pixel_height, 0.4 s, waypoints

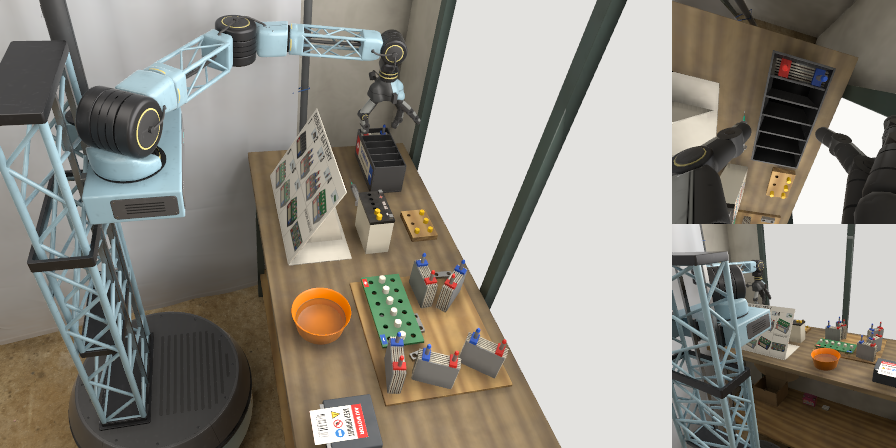R 228 975 1543, 1 100 2, 92 -1 40, 88, tips 0 -57 176, 30 125 157, 0 54 178, -30 125 157. Base. Camera 1168, 5 68 73, 100 -8 0

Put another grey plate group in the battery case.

R393153199499454500501t500500500i500500500m500500500r500500500 B500500500
